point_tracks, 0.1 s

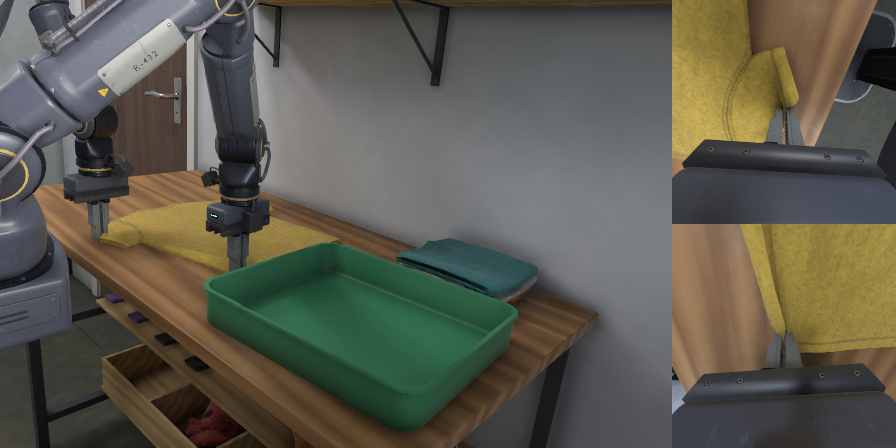R -179 76 967, -8 95 31, 60 -20 78, 4. L -478 16 1073, -8 95 30, -60 19 -78, 4. Base. Camera 392, 8 -95 -30
0: (238.3, 201.3, 0.930)
1: (231.6, 266.3, 0.958)
2: (241.5, 262.8, 0.977)
10: (95.4, 172.8, 1.037)
11: (92.9, 232.2, 1.063)
12: (104.3, 229.7, 1.082)
base: (0.000, 0.000, 0.000)

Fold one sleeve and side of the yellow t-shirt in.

0: (239.4, 202.6, 0.933)
1: (232.9, 267.2, 0.961)
2: (242.1, 264.0, 0.978)
10: (96.2, 173.6, 1.040)
11: (94.3, 232.7, 1.067)
12: (105.0, 230.3, 1.085)
